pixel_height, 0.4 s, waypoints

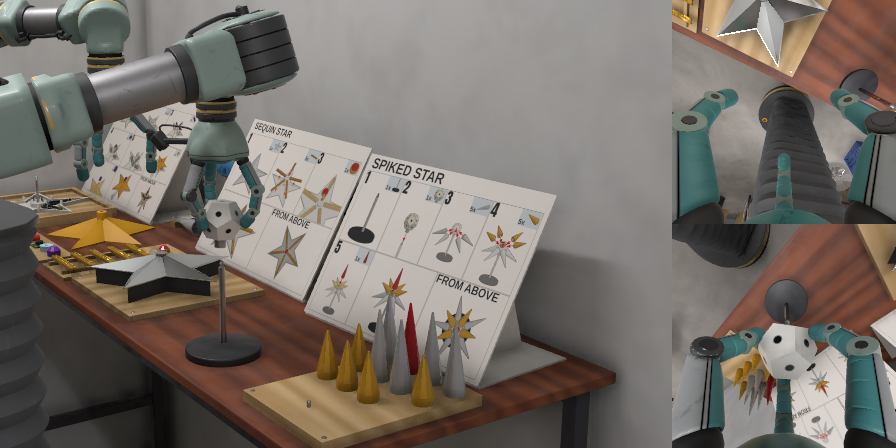R -175 391 1577, 0 100 0, 65 0 76, 58, tips 0 -32 146, 34 20 146, -34 20 147. L -368 344 1740, 0 100 0, 100 0 0, 113, tips 0 65 146, 56 -32 147, -56 -32 147. Base. Camera 595, 0 25 97, 100 0 0

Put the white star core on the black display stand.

R217218201501495500485t500507498i483495496m517494495 L110164252500500500501t500500500i500500500m500500500 B500500500
